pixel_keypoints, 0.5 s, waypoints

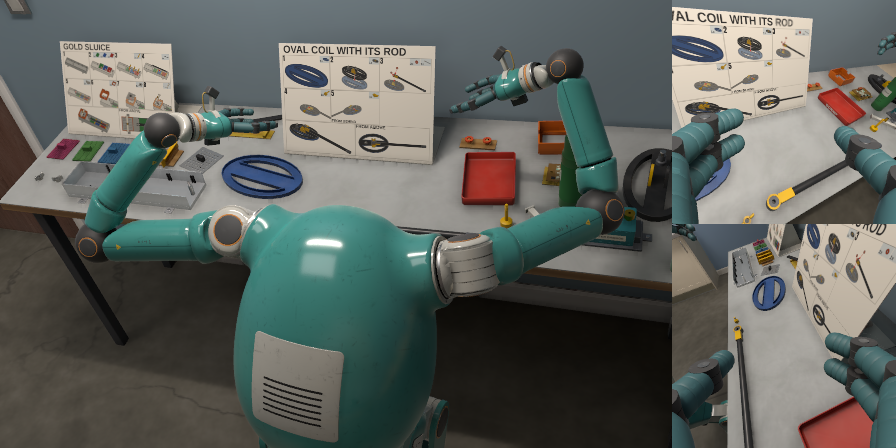R 289 -276 1581, -72 16 68, 53 -51 68, 73, tips 0 -49 146, 12 40 147, -12 40 147. L -176 -232 1598, 76 -17 62, 64 30 -71, 73, tips 0 50 146, 12 -40 147, -12 -40 147. Base. Camera 1234, -16 -71 -69

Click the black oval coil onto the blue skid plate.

R693260507645295532667279513t500510500i500497500m500497500 L384331486434342508411342493t500489499i500510499m500510499
